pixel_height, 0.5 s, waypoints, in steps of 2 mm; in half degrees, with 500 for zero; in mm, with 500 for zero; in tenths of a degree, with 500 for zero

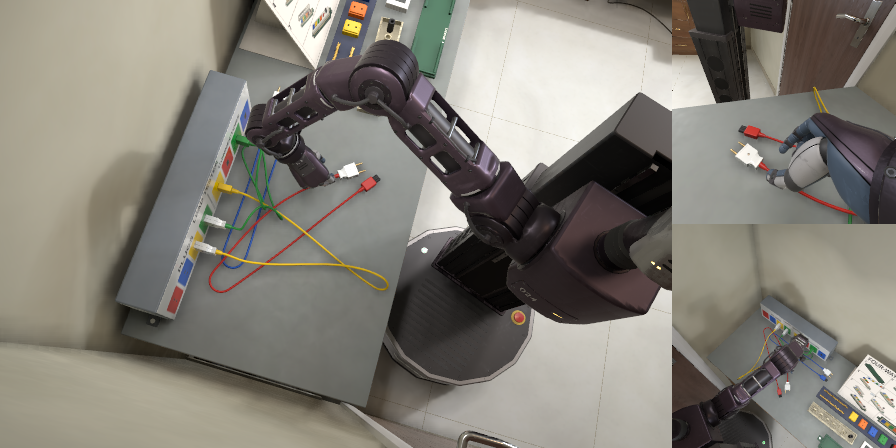R 46 1018 410, 33 87 36, 52 15 -84, 15, tips 13 20 105, 13 58 105, 6 37 63, -8 34 56, -18 33 50. Base. Camera 1915, 6 96 27, 100 -6 0

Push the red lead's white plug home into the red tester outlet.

R340172421498522494501t500500500i500500500m499500500r500500499l500499500 B500500500
